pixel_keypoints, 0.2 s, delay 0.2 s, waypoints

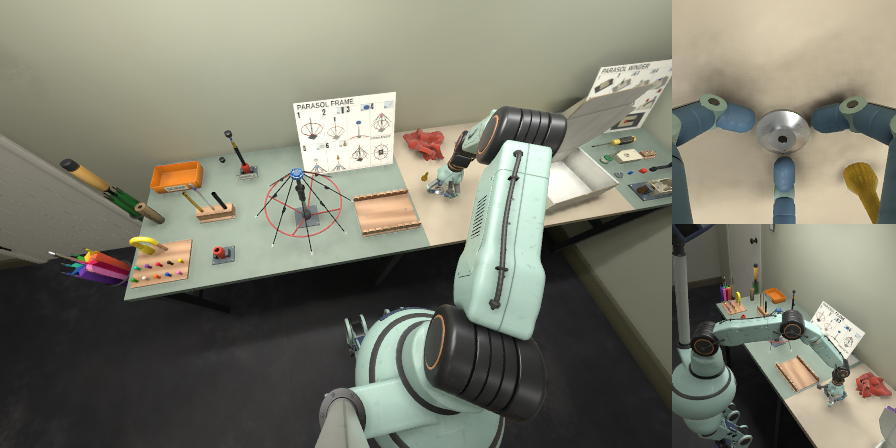R 434 -139 944, 1 47 89, -69 -63 34, 46, tips 0 -32 132, 27 15 132, -27 16 132. Base. Camera 774, 0 -46 -89

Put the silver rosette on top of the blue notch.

R615421500607455502597444497t500504500i496498500m504497500 B501501500
